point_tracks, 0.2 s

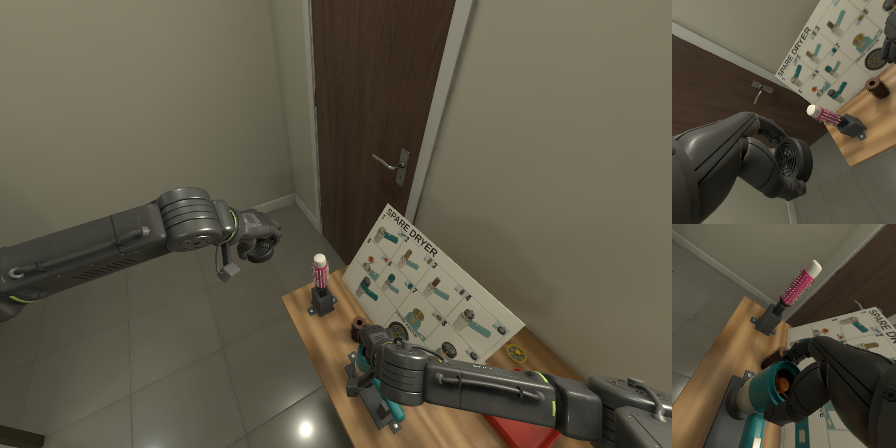R 72 289 599, 0 73 69, -19 -68 71, 54, tips 9 6 104, 21 72 105, 7 74 106, -9 36 47, -18 35 43. L -157 48 553, -22 51 83, -73 47 -49, 52, tips 12 -7 105, 20 -71 106, 5 -72 105, -8 -36 47, -18 -35 42. Base. Camera 760, 0 -72 -69
0: (372.6, 329.0, 0.516)
1: (372.3, 371.6, 0.572)
2: (362.9, 337.3, 0.625)
3: (0.009, 0.006, 0.104)
4: (0.021, 0.072, 0.105)
5: (0.007, 0.074, 0.106)
6: (-0.009, 0.036, 0.047)
7: (-0.018, 0.035, 0.043)
10: (257.4, 214.9, 0.454)
11: (242.3, 256.0, 0.535)
12: (273.1, 237.7, 0.571)
13: (0.012, -0.007, 0.105)
14: (0.020, -0.071, 0.106)
15: (0.005, -0.072, 0.105)
16: (-0.008, -0.036, 0.047)
17: (-0.018, -0.035, 0.042)
base: (0.000, 0.000, 0.000)

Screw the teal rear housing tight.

0: (373.0, 328.6, 0.515)
1: (373.0, 372.1, 0.570)
2: (363.1, 336.4, 0.625)
3: (0.009, 0.004, 0.104)
4: (0.021, 0.074, 0.105)
5: (0.006, 0.076, 0.106)
6: (-0.009, 0.035, 0.047)
10: (257.5, 214.9, 0.454)
11: (245.6, 254.0, 0.539)
12: (270.2, 239.4, 0.568)
13: (0.013, -0.027, 0.102)
14: (0.019, -0.062, 0.105)
15: (0.005, -0.061, 0.104)
16: (-0.009, -0.036, 0.047)
